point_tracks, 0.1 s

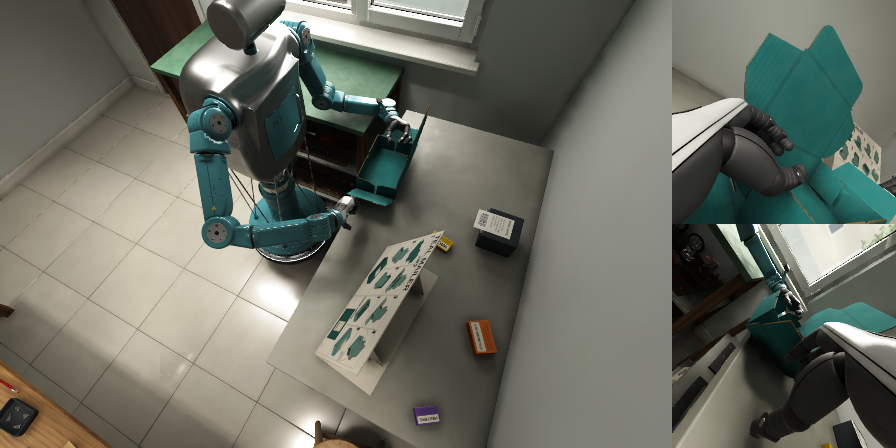R 62 -31 1137, 43 30 85, 39 -91 12, 53, tips 15 0 124, 15 94 125, 6 43 74. L 228 -322 1281, -41 82 -40, -87 -21 45, 26, tips 20 -30 123, 21 -68 125, 5 -73 125. Base. Camera 1805, -6 -51 -86
0: (338.2, 201.7, 1.034)
1: (348.8, 223.6, 1.132)
2: (356.9, 204.3, 1.141)
3: (0.015, 0.000, 0.124)
4: (0.015, 0.094, 0.125)
5: (0.006, 0.043, 0.074)
10: (403.4, 119.0, 1.328)
11: (388.0, 139.9, 1.291)
12: (399.1, 141.0, 1.270)
13: (0.020, -0.030, 0.123)
14: (0.021, -0.068, 0.125)
15: (0.005, -0.073, 0.125)
base: (0.000, 0.000, 0.000)

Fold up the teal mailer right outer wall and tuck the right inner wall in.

0: (339.3, 200.6, 1.032)
1: (349.4, 222.5, 1.131)
2: (357.5, 203.1, 1.140)
4: (0.015, 0.093, 0.125)
10: (403.4, 119.7, 1.330)
11: (387.2, 140.5, 1.294)
12: (399.8, 141.8, 1.270)
13: (0.015, -0.024, 0.124)
14: (0.021, -0.071, 0.125)
15: (0.004, -0.073, 0.125)
